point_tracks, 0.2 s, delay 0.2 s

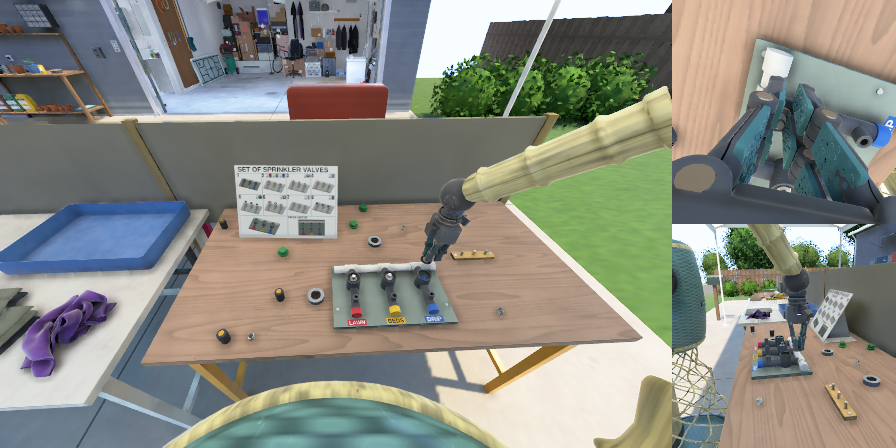R 315 99 732, 0 75 66, 6 66 -75, 10. Base. Head 0 41. Camera 665, 0 -76 -65
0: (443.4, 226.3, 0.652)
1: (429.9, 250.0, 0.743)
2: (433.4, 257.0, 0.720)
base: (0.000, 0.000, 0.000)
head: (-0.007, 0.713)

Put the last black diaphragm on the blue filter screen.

0: (448.5, 237.8, 0.622)
1: (433.9, 261.6, 0.711)
2: (437.5, 268.8, 0.690)
